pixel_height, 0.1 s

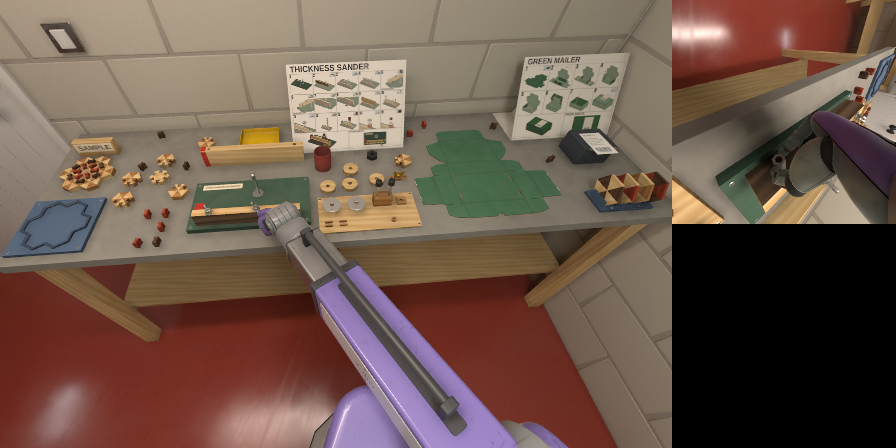R -155 736 578, 26 55 79, -86 51 -8, 1, tips 14 32 122, 16 61 122, 7 34 82, -9 30 75, -17 31 66. Base. Camera 781, 0 80 61, 100 0 0

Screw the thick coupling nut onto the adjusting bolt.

R284217045497500530499t502508498i500497499m500499496r500499497l500499497 B500500500
